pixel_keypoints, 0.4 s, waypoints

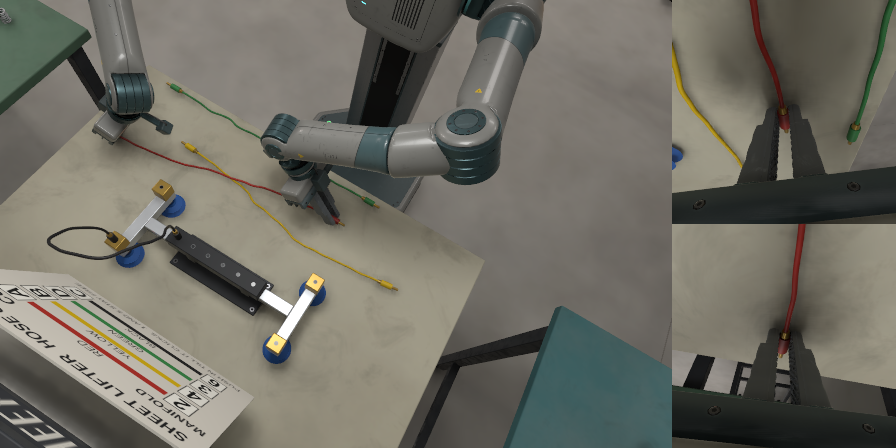R -531 -219 1040, -54 11 83, -43 82 -39, 12. L -11 -18 1020, 34 57 75, 48 -79 38, 13. Base. Camera 949, 11 -38 -92

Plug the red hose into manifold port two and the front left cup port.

R281318442280344448273353451 L478426435498473442493484446 B500500500
